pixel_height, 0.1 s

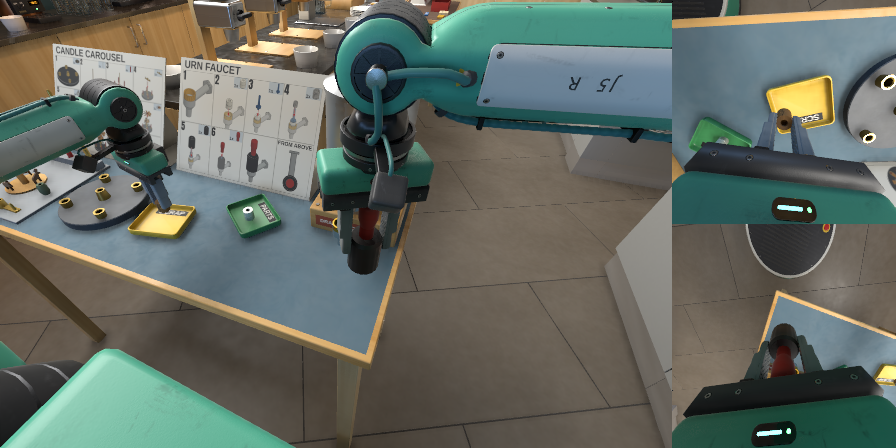R 37 282 269, -1 100 0, -99 -1 -17, 40. L -378 421 521, 1 100 0, -84 1 54, 21. Camera 508, 0 69 73, 100 0 0

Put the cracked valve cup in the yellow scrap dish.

R364239226500500500492 L156204069501499501479
